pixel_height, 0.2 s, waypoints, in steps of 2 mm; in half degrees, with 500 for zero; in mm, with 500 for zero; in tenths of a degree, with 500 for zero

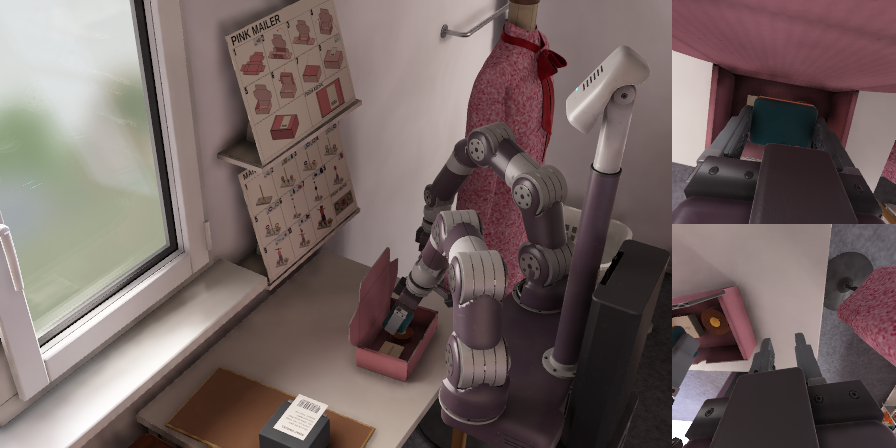R 250 1276 1700, -5 99 -9, 43 10 90, 30. L 153 1299 1524, -34 93 16, 45 1 90, 80. Base. Camera 2151, 0 55 83, 100 0 0

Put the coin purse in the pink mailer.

R429268437 L396321418500500499498 B500501500
